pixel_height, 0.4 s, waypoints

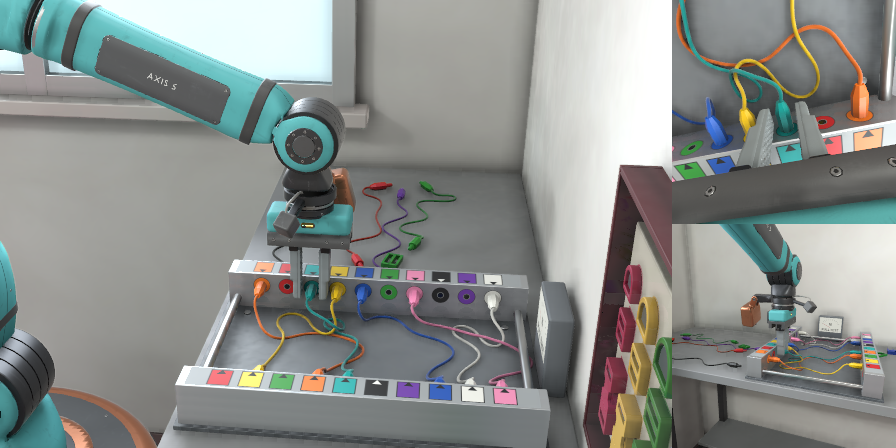R -33 601 1110, 0 100 -1, -99 0 11, 24. Camera 651, 0 41 91, 100 0 0

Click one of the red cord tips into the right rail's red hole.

R310275070501499499503
